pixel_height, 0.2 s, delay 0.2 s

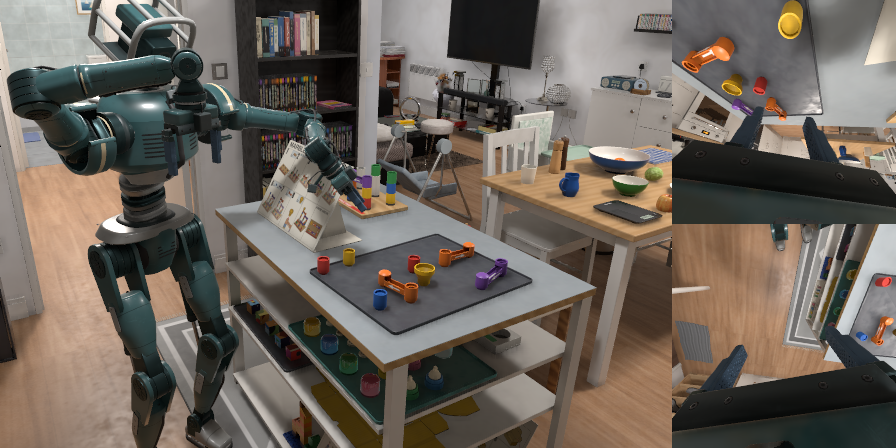R -301 348 1203, 0 100 0, 60 0 80, 110. L 80 584 1602, 61 79 2, -4 0 100, 56. Base. Camera 779, 0 38 93, 100 -1 0

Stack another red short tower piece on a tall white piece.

R195162431 L329220165501505497500 B500500500
